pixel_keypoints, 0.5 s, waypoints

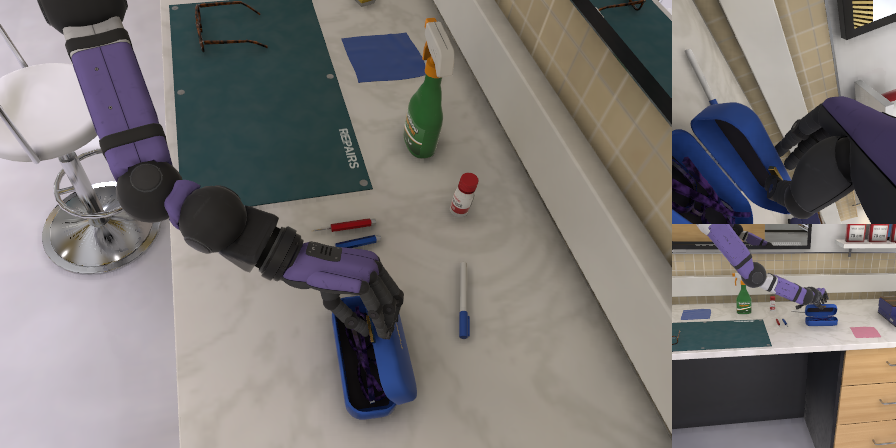R 49 121 683, 42 84 34, 90 -35 -25, 18, tips 15 32 122, 22 68 123, 4 62 122, -12 60 120, -28 62 108. Base. Camera 721, 4 -59 -81

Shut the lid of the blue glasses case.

R498524500522652501554636499t500496500i500504500m500504500r500504500l500504500
